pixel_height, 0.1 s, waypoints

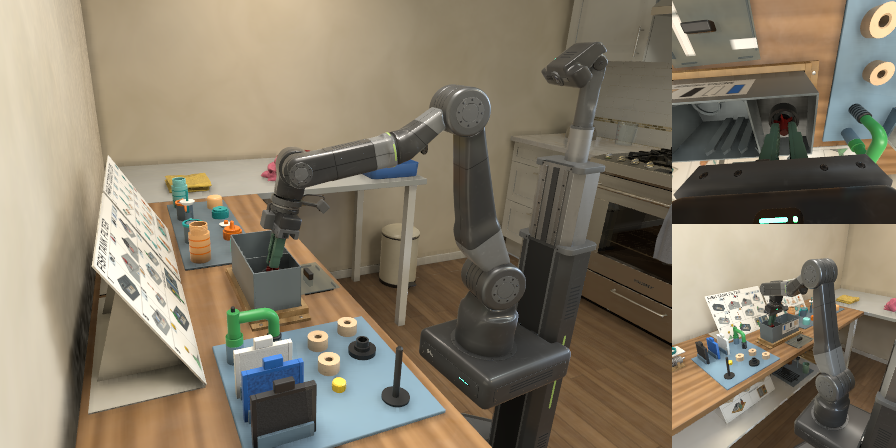R -132 446 987, -21 97 -10, 41 0 -91, 12. Base. Camera 573, 1 34 94, 100 -3 0

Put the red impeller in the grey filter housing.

R272265115500500500488 B500499500
